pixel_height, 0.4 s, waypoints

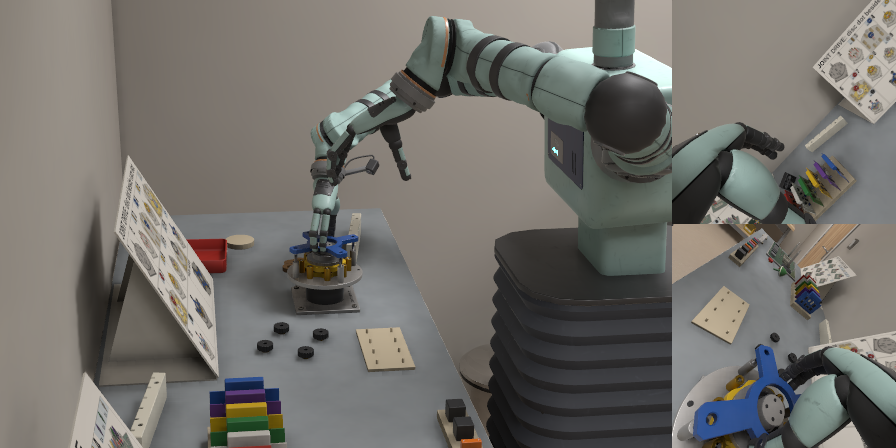R -17 737 1952, -1 100 -2, -27 -2 -96, 61, tips 12 2 105, 18 75 105, 4 76 105. L 48 455 1463, 0 100 0, 99 0 11, 81, tips 13 10 103, 18 -89 104, 3 -90 105. Base. Camera 859, 0 34 94, 100 0 0

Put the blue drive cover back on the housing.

R325248107500500500485t500513500i500492500m500494500 L369174404 B500500500
